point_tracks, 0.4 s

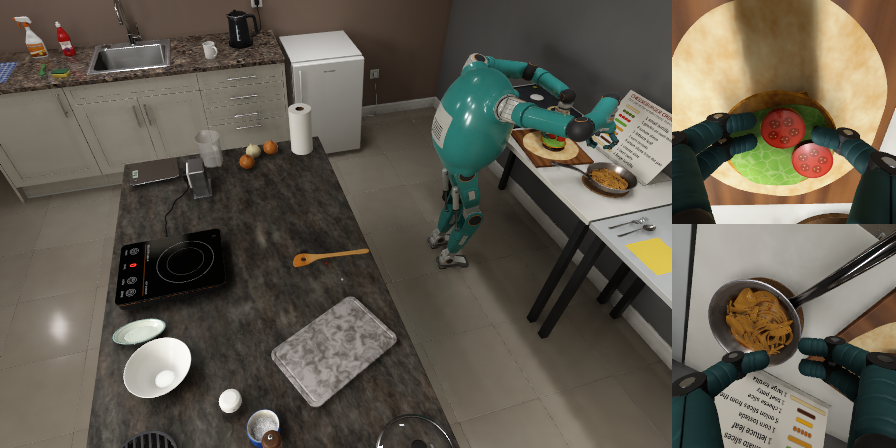R 1212 -350 1963, 20 73 65, -72 -34 60, 26, tips 0 -22 129, 12 21 131, -12 21 131. L 1154 -466 2278, 2 71 70, 100 -7 4, 50, tips 0 34 131, 12 -33 132, -12 -33 132. Base. Camera 2151, 0 -72 -69
0: (603.9, 123.8, 1.884)
1: (604.0, 148.0, 1.949)
2: (593.1, 145.7, 1.977)
3: (0.000, -0.022, 0.129)
4: (0.012, 0.021, 0.131)
5: (-0.012, 0.021, 0.131)
10: (559.0, 115.7, 2.194)
11: (557.6, 135.3, 2.280)
12: (544.9, 136.1, 2.277)
13: (0.000, 0.034, 0.131)
14: (0.012, -0.033, 0.132)
15: (-0.012, -0.033, 0.132)
base: (0.000, 0.000, 0.000)

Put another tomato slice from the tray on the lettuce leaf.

4: (0.012, 0.020, 0.130)
10: (559.6, 110.6, 2.184)
11: (558.1, 130.5, 2.269)
12: (545.4, 131.3, 2.267)
